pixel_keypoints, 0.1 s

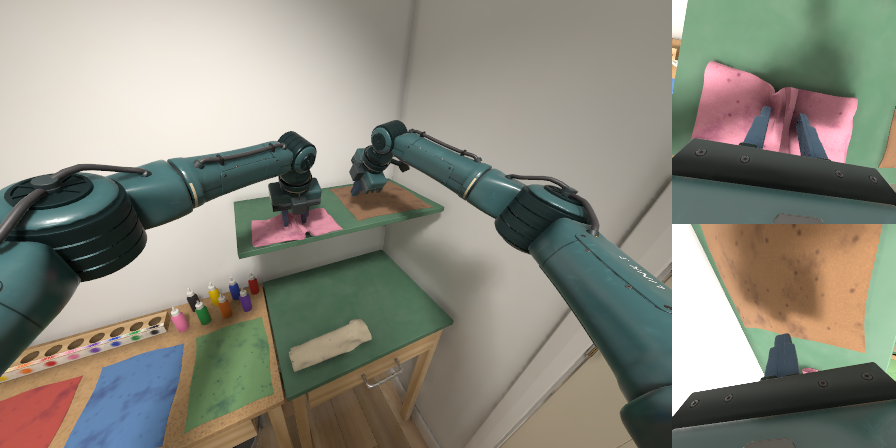R 57 -97 662, -28 43 86, 30 89 -35, 0. L -108 -12 587, -16 59 79, 93 -19 32, 37. Base. Head -12 30. Camera 1461, 0 -87 -50

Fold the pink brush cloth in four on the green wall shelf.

R535410501516444503519456499 L459445505468491502449496506 E500500
